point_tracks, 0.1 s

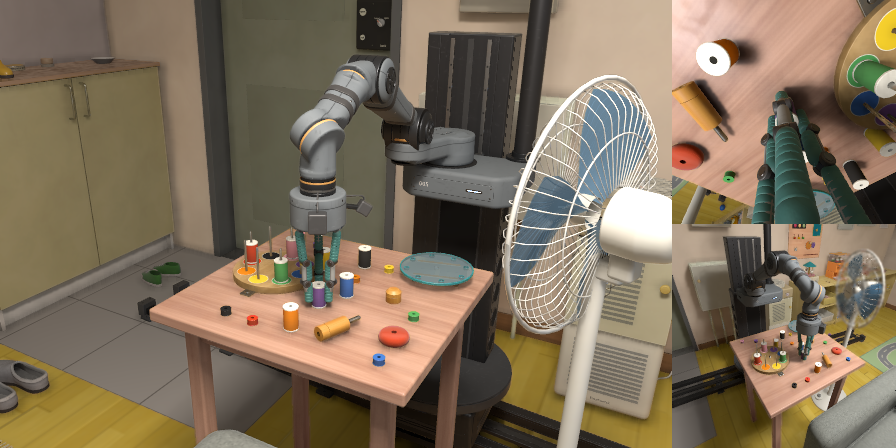R -32 128 1118, 0 93 36, -87 -18 45, 26. Base. Camera 550, 0 -93 -36
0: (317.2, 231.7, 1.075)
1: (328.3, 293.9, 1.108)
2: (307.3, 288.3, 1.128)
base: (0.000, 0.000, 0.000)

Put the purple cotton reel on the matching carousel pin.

0: (317.2, 230.3, 1.074)
1: (327.2, 292.3, 1.108)
2: (308.4, 287.3, 1.127)
